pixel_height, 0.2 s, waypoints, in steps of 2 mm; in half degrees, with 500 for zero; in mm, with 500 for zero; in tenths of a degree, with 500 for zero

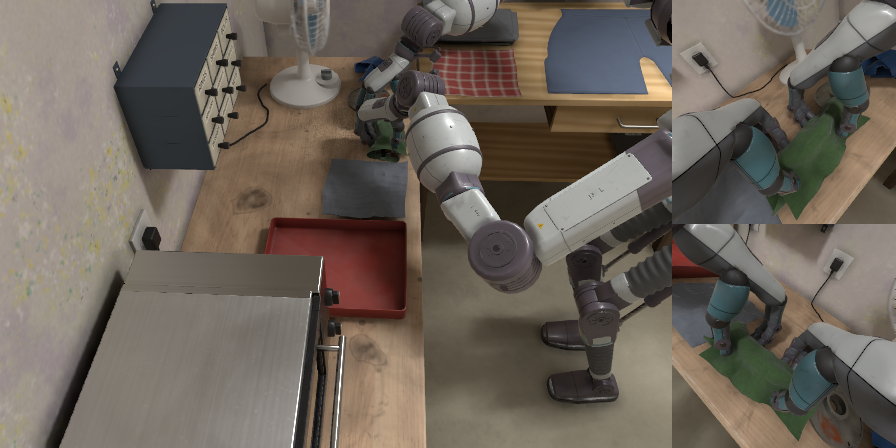R 86 1012 1315, 3 99 -15, -97 -1 -26, 49, tips 23 26 153, 30 98 155, 5 92 155. L 71 1006 1217, 6 99 14, 91 1 -41, 41, tips 23 -15 154, 30 -80 155, 6 -74 156. Base. Camera 1855, -3 74 67, 100 4 0

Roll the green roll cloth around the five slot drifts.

R382116422500500500484t499508499i500495500m500496499 L378138424500500500485t498487499i500506499m500508497 B500500500
